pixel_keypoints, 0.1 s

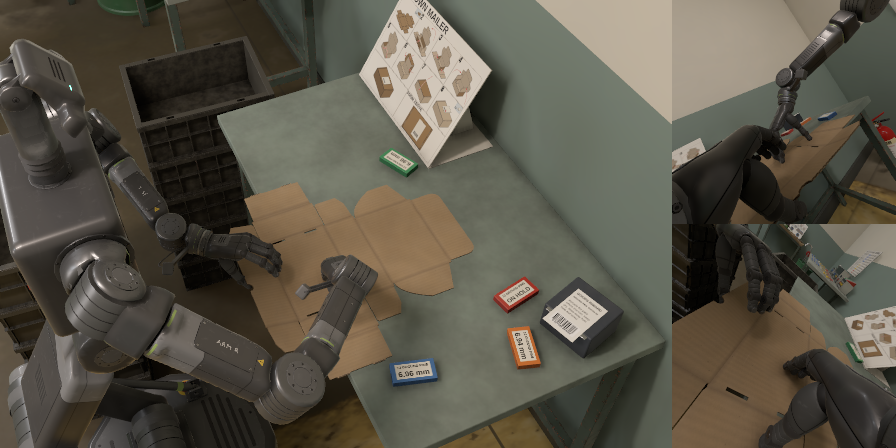R -3 155 1716, 3 63 77, -30 -73 61, 94, tips 15 -9 124, 21 100 126, 3 100 125, -12 102 122, -28 101 104. L -166 118 1721, 65 65 38, -71 37 60, 76, tips 16 1 124, 21 -91 125, 4 -91 125, -12 -91 122, -27 -89 109. Base. Camera 1415, -3 -65 -76

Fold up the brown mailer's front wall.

R496559503505635504490580502t500502501i500507497m501500501l500501500 L393513483416573486443553497t498495500i500500500m500500500r500500500l499497499 B500500500
